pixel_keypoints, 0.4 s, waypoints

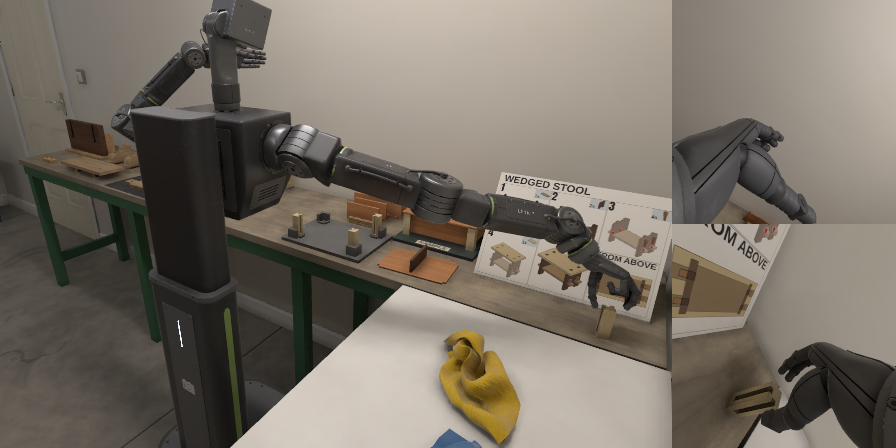R 603 174 968, 6 100 6, 94 -3 -34, 47, tips 12 9 105, 19 69 106, 5 67 105, -9 34 55, -18 33 50. L -254 -547 1435, 98 16 -14, -19 37 -91, 81, tips 13 10 103, 18 -89 104, 3 -89 105, -11 -90 102, -24 -88 86. Base. Camera 617, 0 -92 -39

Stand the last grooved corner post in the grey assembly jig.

R768548508756628506785629510t500505500i500493500m500492500r500500499l500500500 L387242500416249500427248500 B500500500
